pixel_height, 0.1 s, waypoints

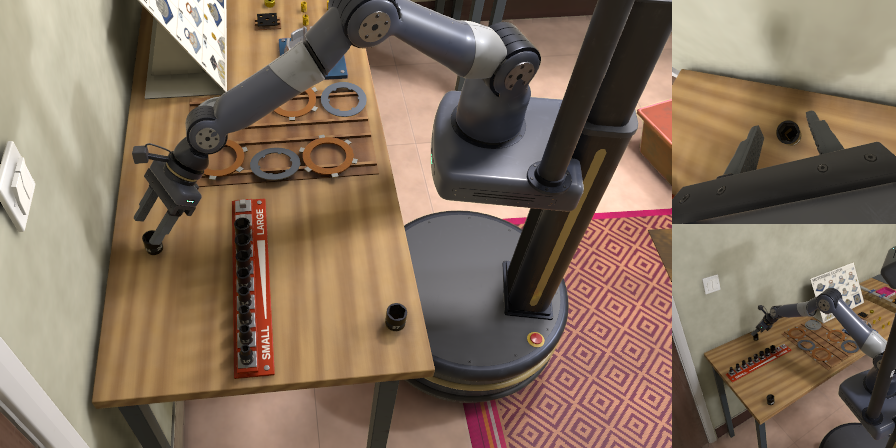R -339 977 760, -54 75 -39, -58 0 81, 57. Base. Camera 1045, 1 79 62, 100 -1 0

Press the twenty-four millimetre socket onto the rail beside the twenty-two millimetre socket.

R151233043 B501500500
